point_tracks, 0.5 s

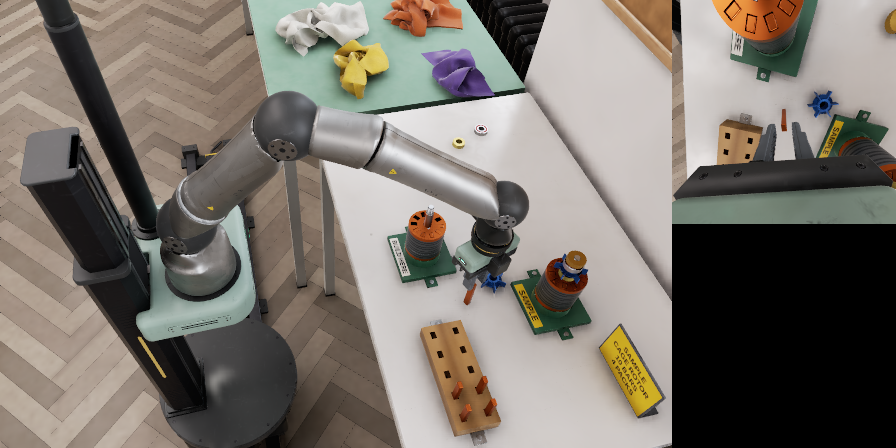R 267 106 1038, 0 61 79, 85 -42 32, 22. Base. Camera 976, 0 -61 -79
0: (488.1, 241.7, 0.943)
1: (465.7, 283.2, 1.031)
2: (482.4, 273.4, 1.045)
base: (0.000, 0.000, 0.000)

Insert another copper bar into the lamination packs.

0: (486.4, 245.4, 0.952)
1: (469.1, 283.6, 1.043)
2: (477.1, 279.0, 1.050)
